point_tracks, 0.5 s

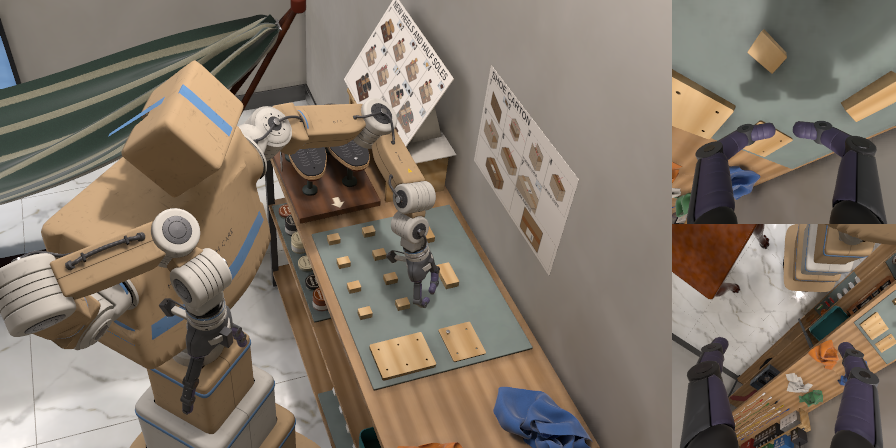R -196 242 1325, -2 70 71, 51 -61 61, 126, tips 0 -74 146, 0 74 147. L 232 183 2002, 27 76 59, 45 -64 62, 17, tips 0 17 130, 0 -17 130. Base. Camera 1619, 1 -70 -72
0: (207.7, 326.2, 1.239)
1: (187.2, 404.3, 1.280)
2: (240.7, 339.7, 1.369)
3: (0.000, -0.074, 0.146)
4: (0.000, 0.074, 0.147)
10: (419.0, 261.7, 1.931)
11: (431.8, 292.0, 2.014)
12: (426.1, 302.6, 1.991)
13: (0.000, 0.017, 0.130)
14: (0.000, -0.017, 0.130)
base: (0.000, 0.000, 0.000)

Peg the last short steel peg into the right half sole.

0: (207.7, 326.8, 1.239)
1: (187.1, 404.8, 1.280)
2: (240.6, 340.2, 1.369)
10: (439.2, 291.5, 1.899)
11: (451.3, 321.4, 1.981)
12: (445.7, 332.5, 1.958)
13: (0.000, 0.018, 0.130)
